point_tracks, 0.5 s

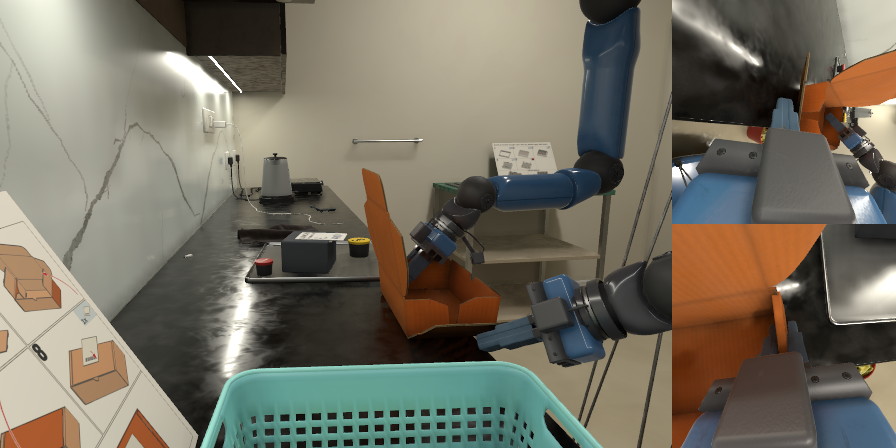R 132 111 922, -65 75 10, -10 -22 97, 13. L 203 155 598, -72 40 57, -8 -86 51, 0. Base. Camera 1167, -1 -98 -18
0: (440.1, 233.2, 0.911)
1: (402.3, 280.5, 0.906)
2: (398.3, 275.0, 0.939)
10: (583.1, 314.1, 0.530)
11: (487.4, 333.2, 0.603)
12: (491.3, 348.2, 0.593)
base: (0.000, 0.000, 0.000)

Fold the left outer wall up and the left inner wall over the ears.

0: (441.1, 236.5, 0.911)
1: (401.9, 282.4, 0.914)
2: (399.0, 278.1, 0.936)
10: (536.5, 258.4, 0.565)
11: (449.5, 278.3, 0.647)
12: (461.9, 320.1, 0.605)
